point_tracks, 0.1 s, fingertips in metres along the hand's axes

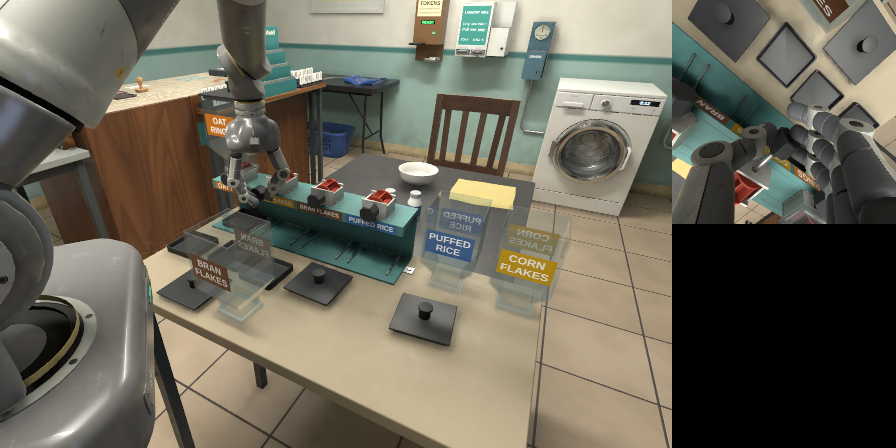R -174 -71 853, 0 88 48, -98 9 -16, 15, tips 0 -21 175, 30 12 176, 0 18 178, -30 20 178. Base. Camera 512, 0 -88 -48
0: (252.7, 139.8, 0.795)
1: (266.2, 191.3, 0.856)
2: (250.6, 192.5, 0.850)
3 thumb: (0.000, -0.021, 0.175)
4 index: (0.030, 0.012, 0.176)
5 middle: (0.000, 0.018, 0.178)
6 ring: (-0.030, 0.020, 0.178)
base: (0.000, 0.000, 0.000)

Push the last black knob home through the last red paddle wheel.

0: (254.0, 139.4, 0.800)
1: (264.1, 190.8, 0.859)
2: (255.2, 191.5, 0.856)
3 thumb: (0.000, -0.011, 0.171)
5 middle: (0.000, 0.012, 0.176)
6 ring: (-0.030, 0.010, 0.174)
